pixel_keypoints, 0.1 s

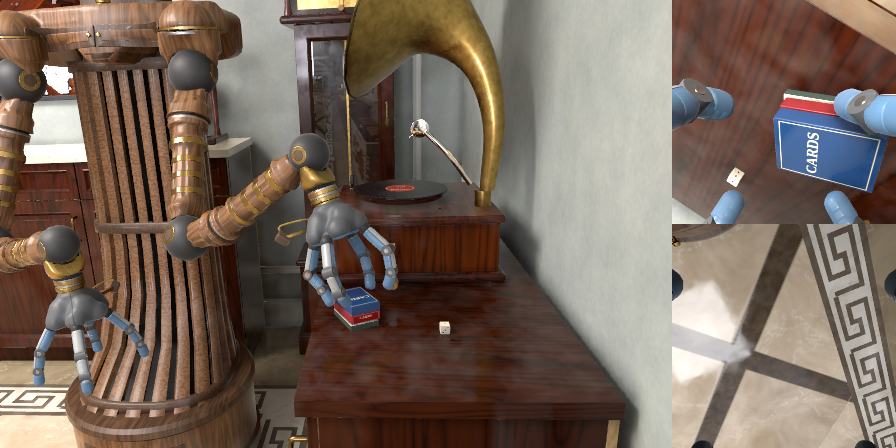R -547 315 1177, 15 96 22, 33 16 -93, 195, tips 0 -110 179, 109 0 179, 0 109 179, -109 0 179. L 42 128 1028, 34 94 0, -85 31 42, 110, tips 0 65 179, 64 0 178, 0 -64 178, -65 0 179. Camera 1197, -4 -96 -27

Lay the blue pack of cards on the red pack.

R244634500262680500252739500 L497491497489590498549563496t500502500i504500500m500496500r498500499
